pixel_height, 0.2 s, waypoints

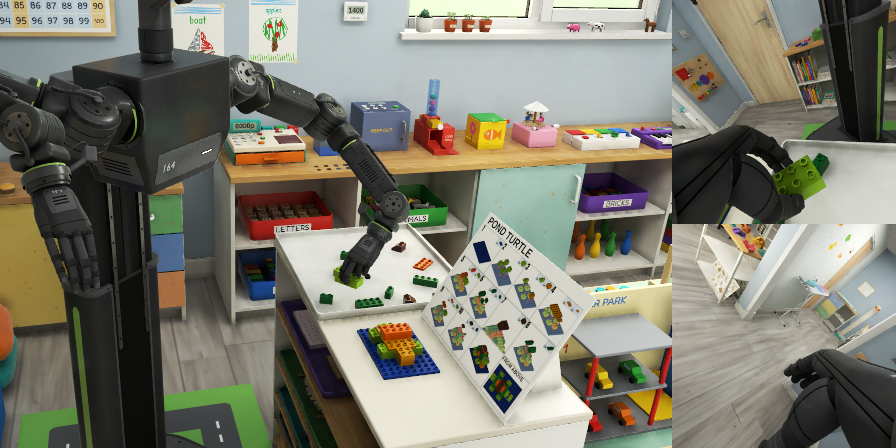R -339 488 924, -1 100 0, 63 0 -78, 81, tips 13 -10 103, 18 89 104, 3 90 105, -11 90 102, -24 88 86. L 75 831 1597, -23 96 15, 52 0 85, 26, tips 12 -21 104, 20 -59 105, 6 -60 105, -9 -36 47, -18 -35 43. Base. Camera 910, 2 40 92, 100 -5 0

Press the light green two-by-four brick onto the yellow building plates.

R077268422t500500500 L346280090500481500485t502478493i499511497m499510496r500500500l500500500
